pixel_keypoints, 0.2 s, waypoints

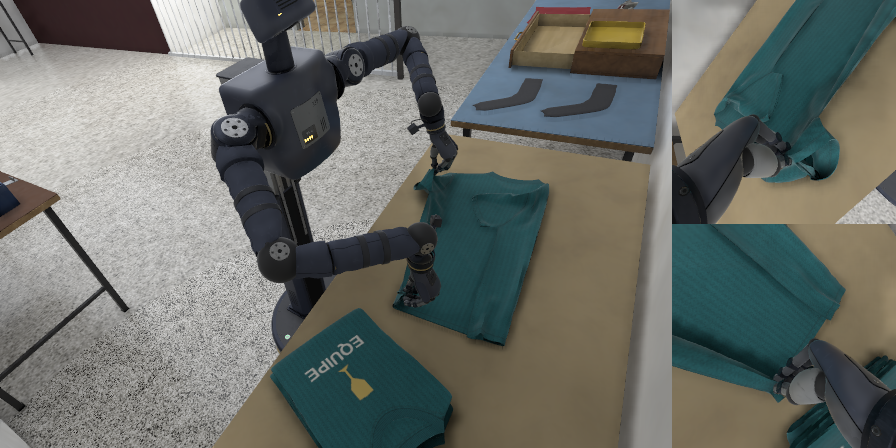R 194 175 1100, -41 44 80, 76 64 4, 0, tips 15 38 125, 21 52 126, 4 51 125, -12 47 122, -28 49 109. L 330 -182 1403, -11 57 82, -73 -60 32, 0, tips 13 -45 124, 23 -53 127, 5 -47 124, -13 -47 122, -28 -49 109. Base. Camera 942, -15 -74 -66

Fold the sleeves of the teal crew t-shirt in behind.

R600575500t507547471i497473486m501487493r500500500l500500500 L609373494595410495600415495t508459473i495527486m501509495r500500500l500500500 B500500500
